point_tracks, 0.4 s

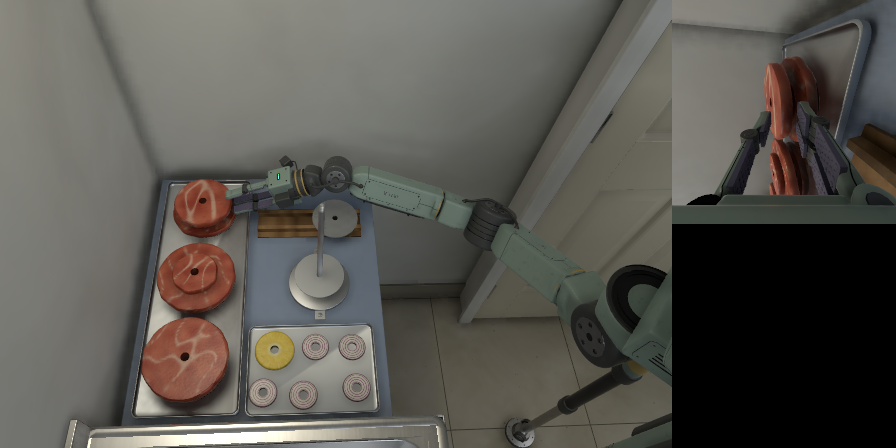R -232 -59 1240, -96 22 20, 28 50 82, 33. Base. Camera 1089, 4 -54 -84
0: (284.1, 186.2, 1.217)
1: (231.5, 191.9, 1.219)
2: (241.3, 204.0, 1.262)
base: (0.000, 0.000, 0.000)

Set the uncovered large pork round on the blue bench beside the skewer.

0: (276.8, 187.5, 1.218)
1: (224.3, 193.2, 1.220)
2: (234.3, 205.2, 1.263)
